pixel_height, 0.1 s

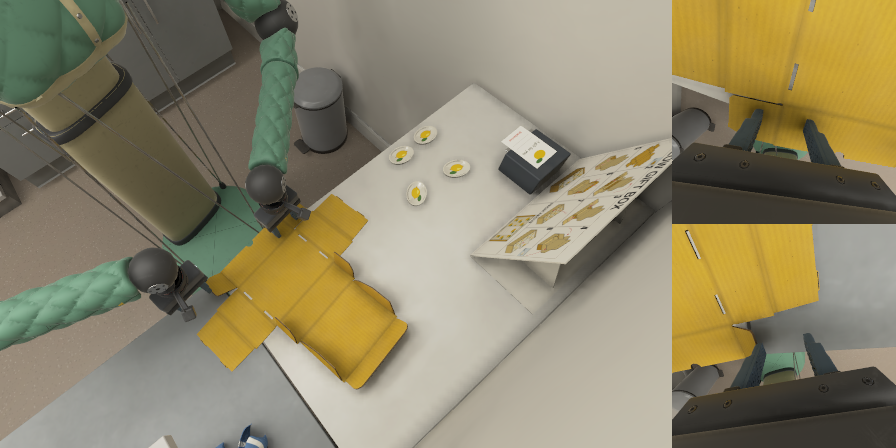R -422 907 247, -1 100 -1, -66 -1 -76, 54. L -227 952 456, 0 100 0, -66 0 -75, 57. Base. Camera 967, -9 90 43, 100 10 0

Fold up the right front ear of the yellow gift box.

R205287062501500499503 L285225008500500500500 B500500500
